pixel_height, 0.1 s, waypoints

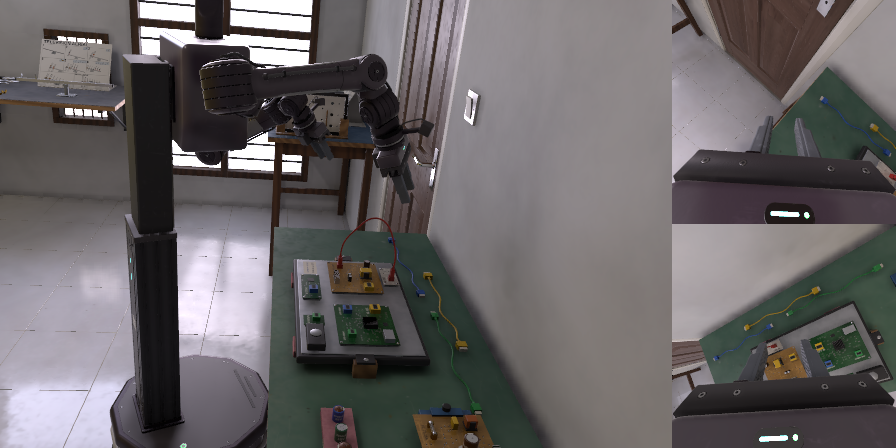R 198 423 1195, 42 90 13, -25 25 -94, 45. L 12 515 1735, 51 82 26, 65 -17 -74, 30. Base. Camera 768, 4 40 92, 100 -9 0

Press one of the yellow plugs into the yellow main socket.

R417209305492521503500 L324154253500500500500 B500500500
